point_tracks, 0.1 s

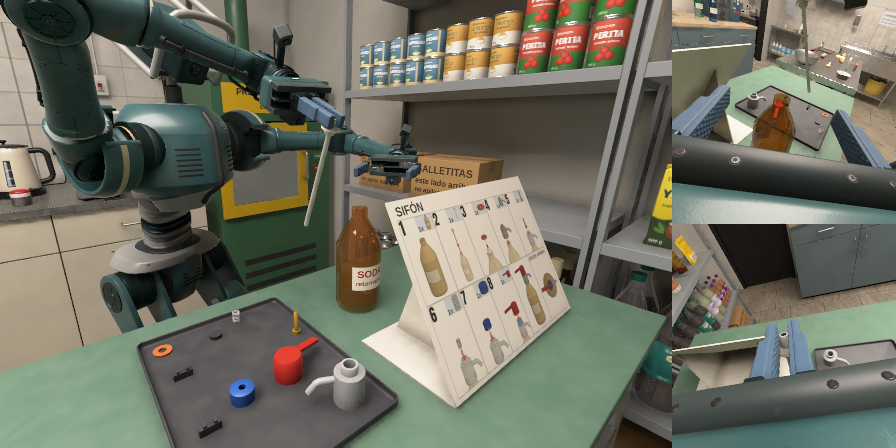R -6 -160 519, 64 57 -52, -73 22 -65, 11. L 106 -115 769, -41 32 -85, -91 -12 40, 110. Base. Camera 382, 1 -96 -29
0: (287.0, 89.7, 0.582)
1: (338.4, 118.1, 0.529)
2: (323.6, 118.6, 0.509)
10: (395.5, 162.9, 0.871)
11: (354.8, 170.5, 0.794)
12: (410.3, 173.9, 0.743)
base: (0.000, 0.000, 0.000)

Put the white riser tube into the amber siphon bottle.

0: (297.3, 79.6, 0.617)
1: (346.8, 94.5, 0.552)
2: (338.0, 94.2, 0.539)
10: (395.4, 162.9, 0.871)
11: (354.8, 170.5, 0.794)
12: (410.3, 173.9, 0.743)
